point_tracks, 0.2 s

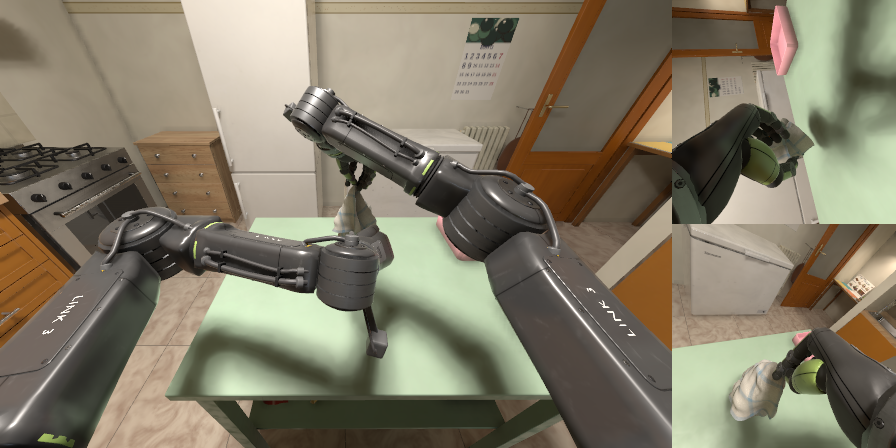R 37 -102 557, 1 68 73, 73 -51 46, 0, tips 11 56 119, 21 42 123, 3 61 125, -13 48 122, -27 50 109. L 42 72 475, -35 15 93, -88 28 -38, 31, tips 16 -27 123, 21 -72 125, 4 -75 125, -12 -77 122, -27 -79 109. Base. Camera 1307, 0 -81 -58
0: (351.8, 135.3, 0.469)
1: (346.9, 183.6, 0.553)
2: (352.5, 180.2, 0.562)
3: (0.011, 0.056, 0.119)
4: (0.021, 0.042, 0.123)
5: (0.003, 0.061, 0.125)
6: (-0.013, 0.048, 0.122)
7: (-0.027, 0.050, 0.109)
10: (386.6, 256.4, 0.364)
11: (344.4, 261.1, 0.466)
12: (365.0, 253.0, 0.485)
13: (0.016, -0.027, 0.123)
14: (0.021, -0.072, 0.125)
15: (0.004, -0.075, 0.125)
16: (-0.012, -0.077, 0.122)
17: (-0.027, -0.079, 0.109)
base: (0.000, 0.000, 0.000)

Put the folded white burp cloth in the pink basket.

0: (351.8, 135.4, 0.469)
1: (346.9, 183.7, 0.553)
2: (352.5, 180.3, 0.562)
3: (0.020, 0.080, 0.103)
4: (0.018, 0.025, 0.113)
5: (0.005, 0.050, 0.120)
10: (387.9, 244.5, 0.384)
11: (345.0, 251.2, 0.484)
12: (369.8, 242.7, 0.507)
13: (0.015, -0.018, 0.124)
14: (0.021, -0.077, 0.126)
15: (0.004, -0.076, 0.126)
